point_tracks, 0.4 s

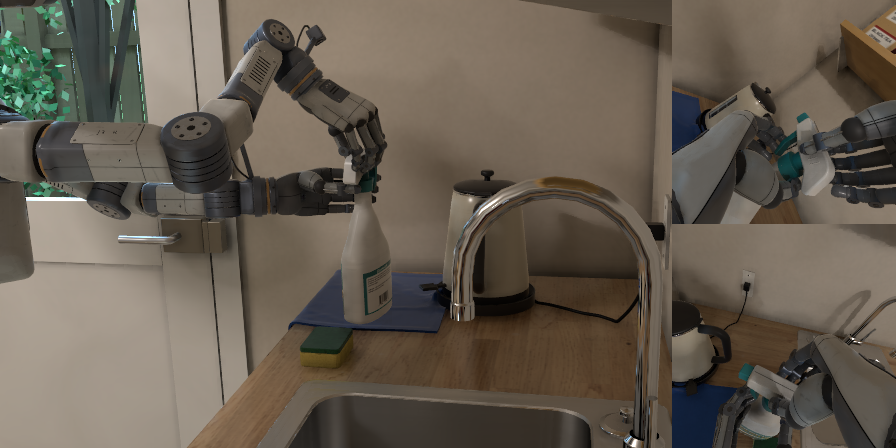R 41 -101 1318, 22 83 51, 86 8 -50, 18, tips 15 27 124, 21 61 125, 4 61 125, -13 61 121, -28 58 109. L 40 -60 1338, 85 9 -51, -52 22 -83, 44, tips 15 -22 124, 21 -83 125, 4 -77 125, -12 -73 122, -27 -75 109. Camera 1443, -5 -97 -24
0: (344.9, 86.4, 1.257)
1: (350.9, 156.9, 1.328)
2: (372.8, 157.8, 1.308)
3: (0.015, 0.027, 0.124)
4: (0.021, 0.061, 0.125)
5: (0.004, 0.061, 0.125)
6: (-0.013, 0.061, 0.121)
7: (-0.028, 0.058, 0.109)
10: (296.7, 179.6, 1.399)
11: (350.1, 188.4, 1.311)
12: (370.2, 180.9, 1.364)
13: (0.015, -0.022, 0.124)
14: (0.021, -0.083, 0.125)
15: (0.004, -0.077, 0.125)
16: (-0.012, -0.073, 0.122)
17: (-0.027, -0.075, 0.109)

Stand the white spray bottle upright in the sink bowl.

0: (344.3, 84.9, 1.256)
1: (354.5, 155.7, 1.323)
2: (367.9, 156.3, 1.311)
3: (0.016, 0.052, 0.115)
4: (0.020, 0.046, 0.120)
5: (0.004, 0.054, 0.122)
6: (-0.013, 0.059, 0.120)
10: (298.2, 178.9, 1.404)
11: (350.9, 187.8, 1.314)
12: (372.2, 179.7, 1.370)
13: (0.014, -0.019, 0.125)
14: (0.020, -0.087, 0.126)
15: (0.004, -0.080, 0.124)
16: (-0.012, -0.077, 0.122)
17: (-0.027, -0.079, 0.109)
